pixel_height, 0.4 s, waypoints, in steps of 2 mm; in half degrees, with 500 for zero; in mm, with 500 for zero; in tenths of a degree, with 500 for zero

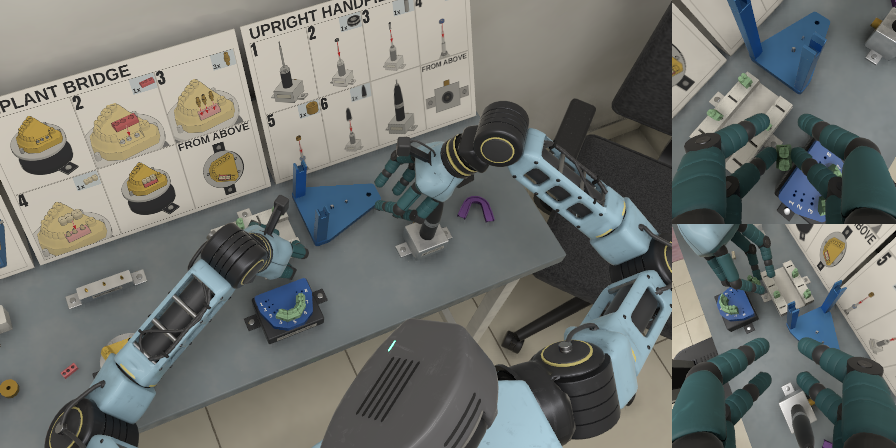R 147 1032 597, -57 82 1, 3 0 100, 24, tips 19 -20 131, 19 20 131, -19 20 131, -19 -20 131. L -24 1134 550, 26 85 46, 87 0 -49, 24, tips 19 20 131, 19 -21 131, -19 -14 133, -19 14 133. Base. Camera 2032, 5 88 47, 100 -6 0

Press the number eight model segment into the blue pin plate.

R390196500500500500499t500500500i500500500m500500500r500500500 L288256452500457500501t500500500i500500500m500505499r500495498 B500500500
